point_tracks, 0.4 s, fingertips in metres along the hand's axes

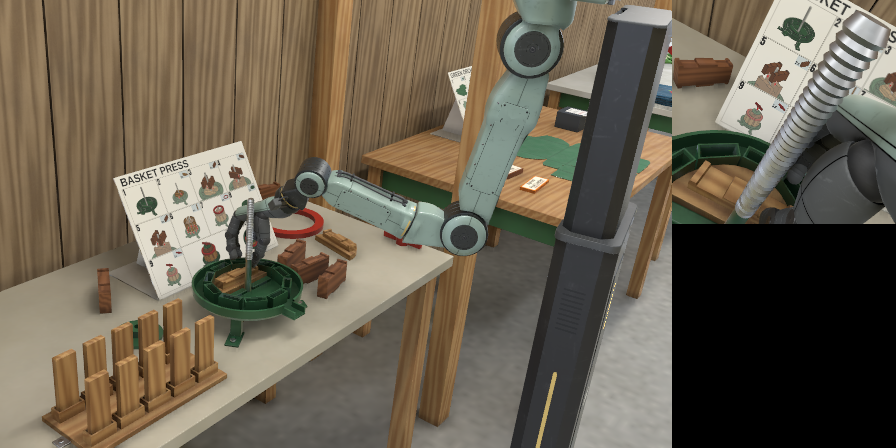R -209 73 1757, -23 93 28, -78 -35 52, 34, tips 20 31 148, 30 81 150, 8 87 151, -14 49 80. Base. Camera 930, 8 -91 -41
0: (254.6, 205.9, 1.724)
1: (252.9, 259.2, 1.743)
2: (235.9, 250.5, 1.772)
3 thumb: (0.020, 0.031, 0.148)
4 index: (0.030, 0.081, 0.150)
5 middle: (0.008, 0.087, 0.151)
6 ring: (-0.014, 0.049, 0.080)
base: (0.000, 0.000, 0.000)

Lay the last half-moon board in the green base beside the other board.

0: (254.7, 200.5, 1.718)
1: (252.7, 253.9, 1.739)
2: (236.5, 245.7, 1.765)
5 middle: (0.008, 0.082, 0.150)
